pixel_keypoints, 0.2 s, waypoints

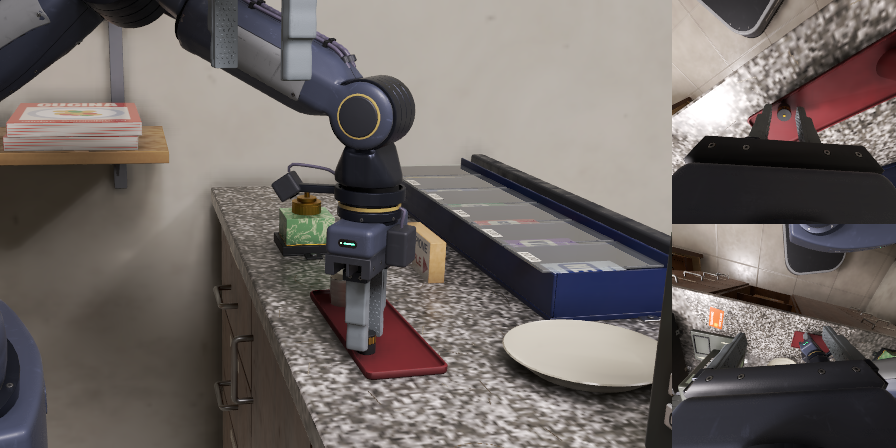R -59 -125 647, -3 97 25, -52 -23 82, 110. L 30 109 879, -2 97 25, 38 -22 90, 34. Camera 348, 3 -97 -25

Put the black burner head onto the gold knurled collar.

R422083500463260500386243500 L531491501537648501518674501
